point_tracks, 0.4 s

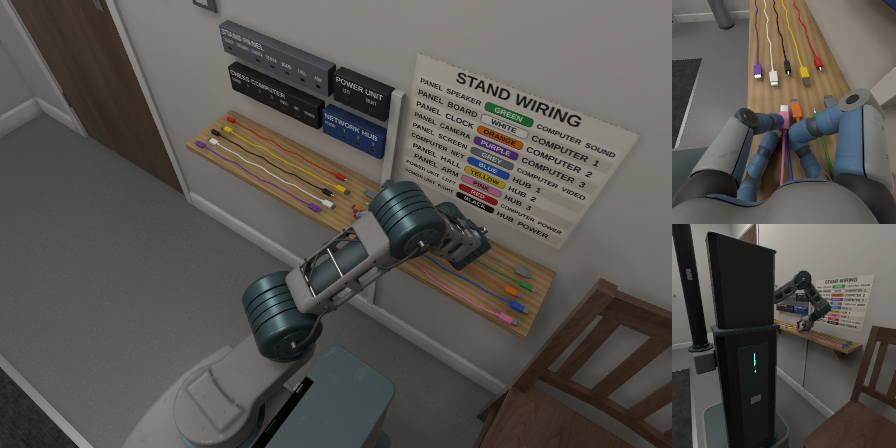R 80 -17 1135, -59 -6 81, 79 16 59, 19, tips 0 -13 158, 21 0 125, 0 25 158, -24 0 159. Base. Camera 1693, 0 -61 -80
0: (400.0, 219.1, 1.038)
1: (360.9, 215.1, 1.123)
2: (372.4, 217.7, 1.146)
3: (0.000, -0.013, 0.158)
4: (0.021, 0.000, 0.125)
5: (0.000, 0.025, 0.158)
6: (-0.024, 0.000, 0.159)
base: (0.000, 0.000, 0.000)

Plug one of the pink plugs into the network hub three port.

0: (399.9, 218.9, 1.038)
1: (361.6, 215.2, 1.125)
2: (371.4, 217.3, 1.145)
3: (0.000, -0.014, 0.157)
5: (0.000, 0.018, 0.157)
6: (-0.018, 0.000, 0.158)
